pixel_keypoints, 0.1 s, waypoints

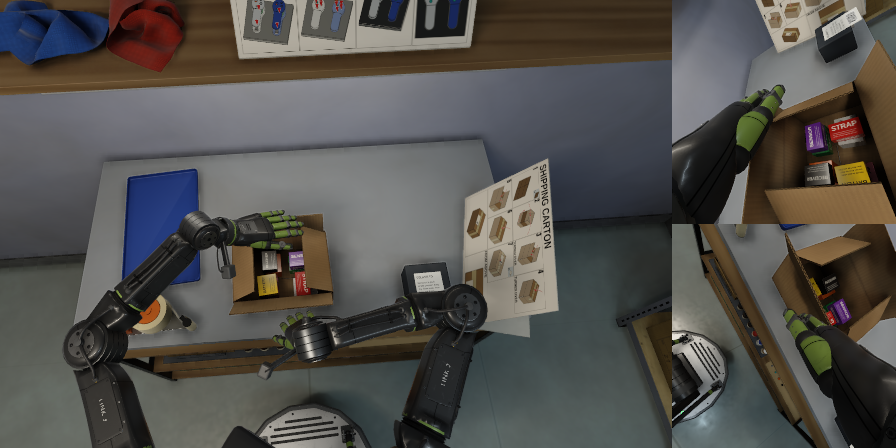R -67 306 1012, 21 70 68, -50 -53 69, 29, tips 55 104 74, 27 143 97, 5 153 102, -17 145 98, -40 122 85. L -180 61 1098, 1 40 92, -90 41 -17, 30, tips 56 -104 74, 27 -144 97, 4 -153 102, -18 -145 97, -40 -124 85. Base. Camera 1237, 1 -44 -90

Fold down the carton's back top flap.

R447658519465711519456684522t500500500i501501499m500500500r500500500l500501500 L428501513426533512442530507t500500500i500500500m500500500r500501501l500499499 B500500500
